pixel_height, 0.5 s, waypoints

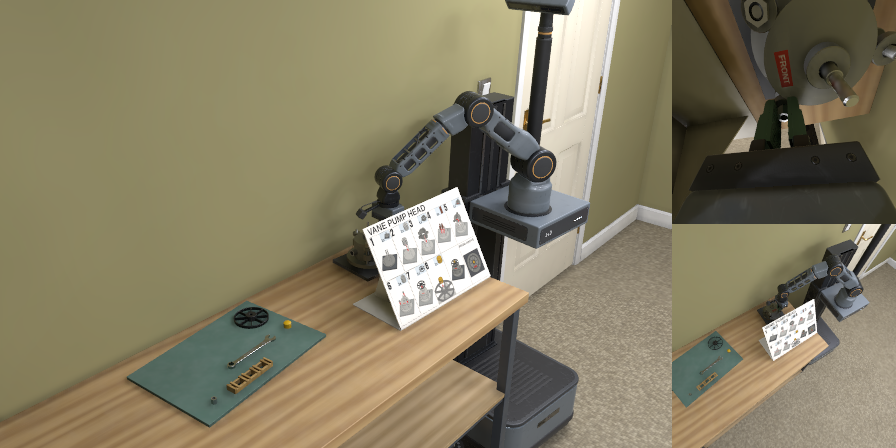R 147 983 1963, 0 100 1, -65 -1 76, 12. Base. Camera 1097, -1 43 90, 100 2 0

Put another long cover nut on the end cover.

R386232114500521500515
